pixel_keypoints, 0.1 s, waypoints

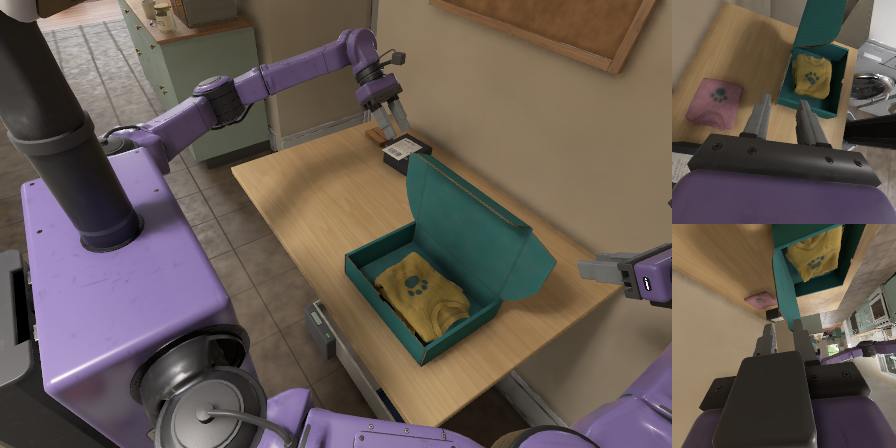R 407 66 596, -26 4 96, -92 28 -26, 28. L 146 -224 907, 47 87 12, -76 47 -45, 37. Base. Camera 795, 0 -71 -71

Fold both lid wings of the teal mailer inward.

R834568529764552524739567523 L541296503556371504572359504 B500500499
